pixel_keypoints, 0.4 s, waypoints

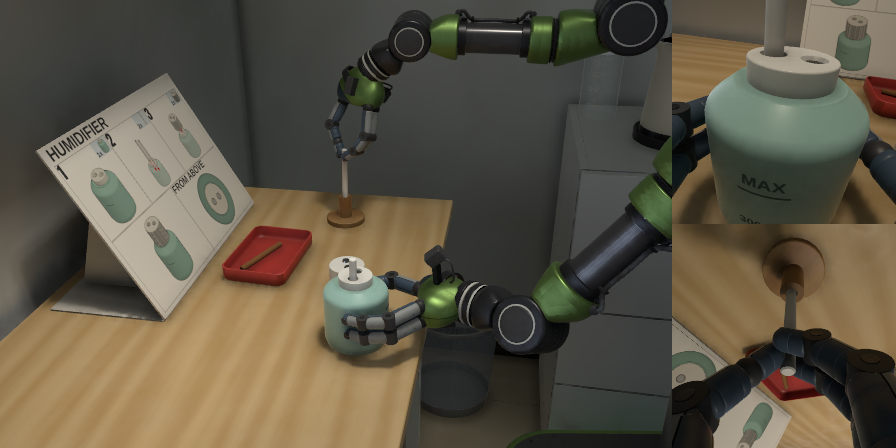R 17 -133 1281, -25 94 23, 81 33 -49, 0, tips 0 -8 144, 12 2 144, -12 10 147. L 29 113 971, -99 9 14, 9 -45 89, 82, tips 0 50 145, 12 -49 146, -12 -49 146. Base. Camera 589, -4 -89 -44

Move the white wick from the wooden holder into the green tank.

R525260452503359452515365451t500507497i500499499m500489496 L607611500522595493517647507t500473498i500521498m500521498 B500500500
